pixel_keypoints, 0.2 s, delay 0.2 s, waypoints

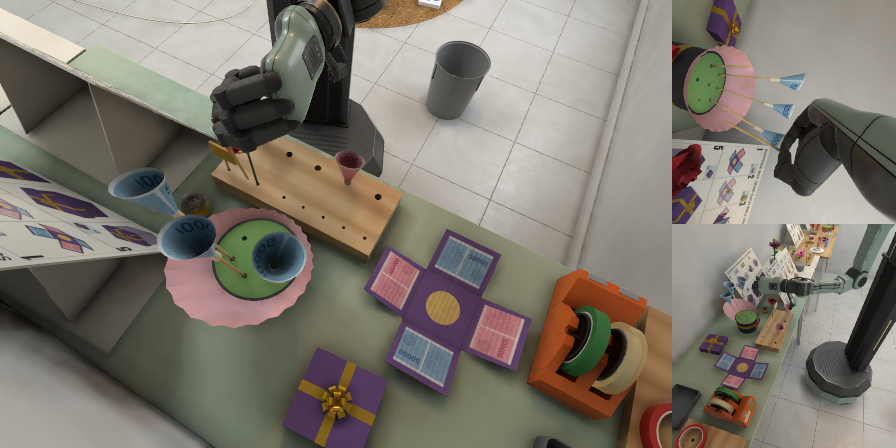R -148 -115 442, -92 38 7, 27 76 -59, 0, tips 22 46 128, 25 63 130, 8 53 78, -13 51 69. Camera 1369, 4 -46 -89

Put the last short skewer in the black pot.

R455349573366400555367417548t500502500i501497498m500500500r500499501
